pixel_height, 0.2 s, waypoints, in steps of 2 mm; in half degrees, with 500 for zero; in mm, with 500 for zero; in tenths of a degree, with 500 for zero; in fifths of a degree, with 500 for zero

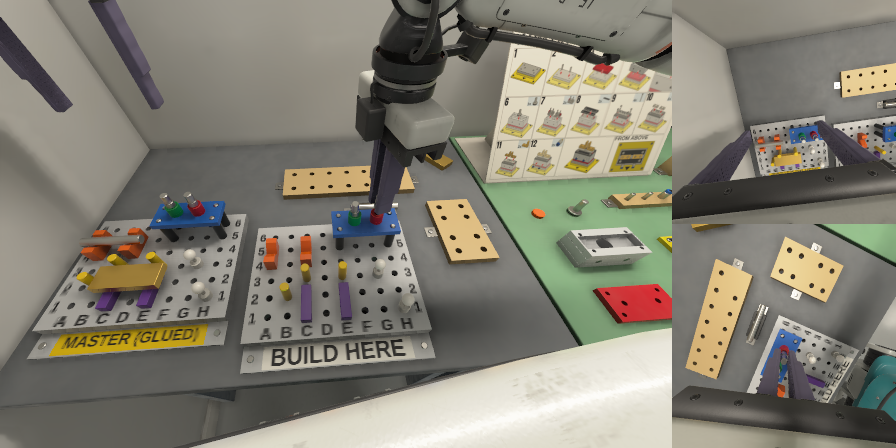R 70 281 273, 0 100 0, 33 0 -94, 14. L -332 165 365, 0 100 0, 100 0 7, 121. Base. Head -12 51. Camera 1254, 0 78 63, 100 0 0

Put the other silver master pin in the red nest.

R379201484500500500486
